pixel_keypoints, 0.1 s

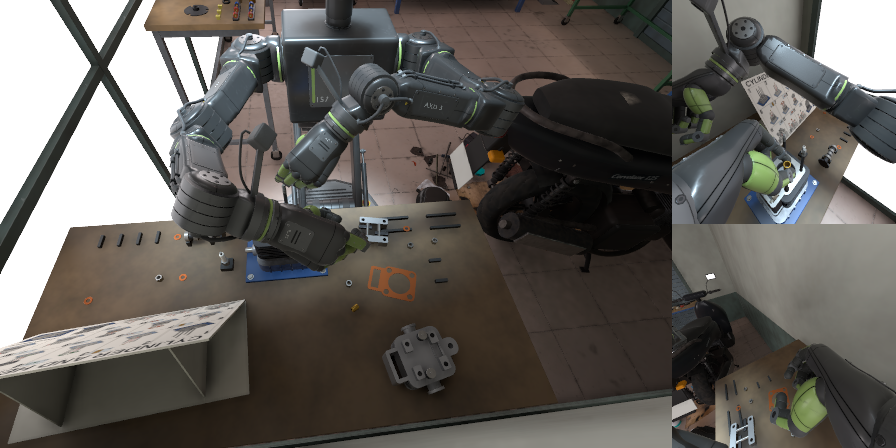R 20 4 508, 47 -7 88, 76 54 -37, 12, tips 18 28 106, 17 66 108, 6 44 74, -10 40 66, -22 39 60. L -101 -94 593, -55 26 79, 40 -75 52, 1, tips 15 -34 124, 16 -55 126, 7 -45 63, -10 -42 56, -22 -41 51. Base. Camera 1498, 3 -55 -83

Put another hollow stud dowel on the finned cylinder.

R471514500505496498518509502t500500500i500500500m500500500r500500500l500500499 L477385504449424501445432506t501487496i502512496m500500500r500500500l501501501 B500500500
